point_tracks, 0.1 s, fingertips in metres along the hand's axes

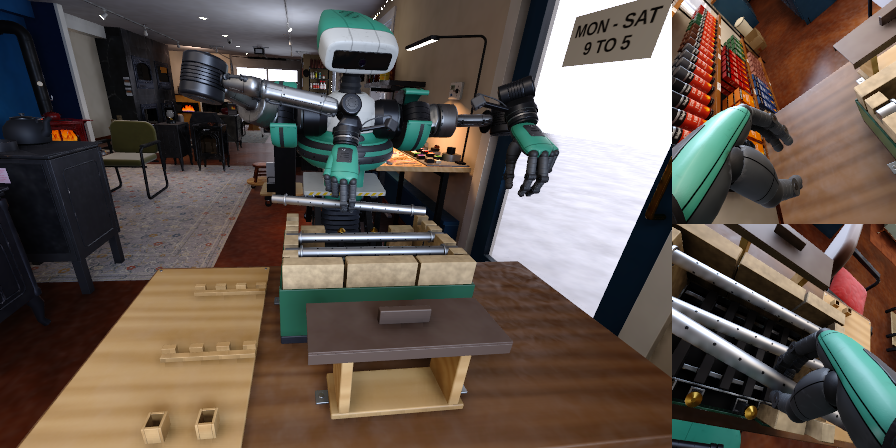R 28 -49 747, -2 81 59, -11 59 -80, 16, tips 15 32 124, 24 63 125, 7 63 125, -10 42 56, -22 42 51. L 404 -83 685, -5 92 39, -15 -39 91, 38, tips 15 -20 124, 24 -73 125, 7 -73 125, -10 -40 66, -22 -39 60. Base. Camera 455, 4 -92 -38
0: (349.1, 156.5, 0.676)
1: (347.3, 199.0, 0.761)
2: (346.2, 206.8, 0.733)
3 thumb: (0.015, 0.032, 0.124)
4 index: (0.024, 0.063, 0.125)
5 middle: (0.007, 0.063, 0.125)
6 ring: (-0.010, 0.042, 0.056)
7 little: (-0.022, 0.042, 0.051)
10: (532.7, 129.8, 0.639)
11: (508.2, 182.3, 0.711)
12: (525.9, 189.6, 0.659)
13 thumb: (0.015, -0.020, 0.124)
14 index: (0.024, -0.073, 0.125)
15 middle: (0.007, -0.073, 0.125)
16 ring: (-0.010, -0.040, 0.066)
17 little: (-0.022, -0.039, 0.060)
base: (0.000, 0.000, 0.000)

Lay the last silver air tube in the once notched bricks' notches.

0: (360.3, 155.5, 0.692)
1: (355.4, 198.4, 0.772)
2: (356.1, 203.0, 0.755)
3 thumb: (0.016, 0.050, 0.118)
4 index: (0.022, 0.054, 0.122)
5 middle: (0.006, 0.053, 0.121)
6 ring: (-0.010, 0.041, 0.057)
7 little: (-0.021, 0.042, 0.051)
10: (532.7, 129.7, 0.639)
11: (508.1, 182.3, 0.712)
12: (525.9, 189.5, 0.659)
17 little: (-0.021, -0.039, 0.060)
base: (0.000, 0.000, -0.001)
